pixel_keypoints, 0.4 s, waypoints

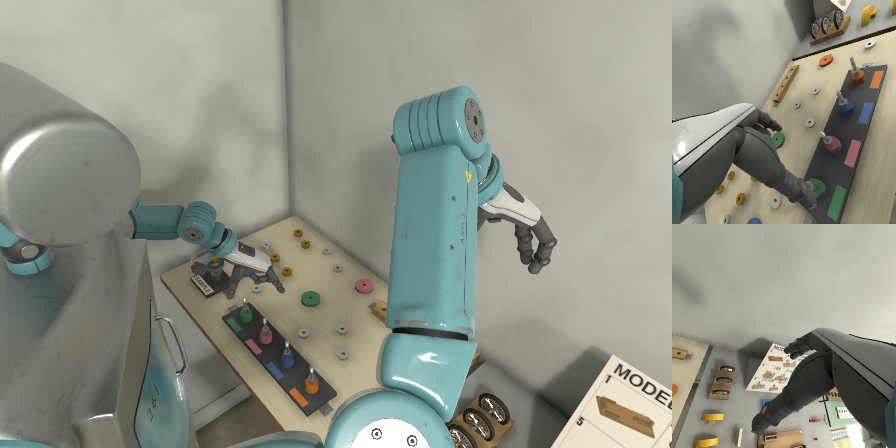R 189 51 580, -3 81 59, 98 -10 19, 96, tips 15 -12 123, 21 106 124, 4 106 125. L -182 155 1066, -3 81 59, -98 8 -17, 70, tips 16 11 123, 16 -105 124, 6 -43 77. Base. Camera 1670, 3 -81 -59

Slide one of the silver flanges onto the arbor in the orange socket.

L427544492414606494447602490t500485500i500512501m500499497 B500500500
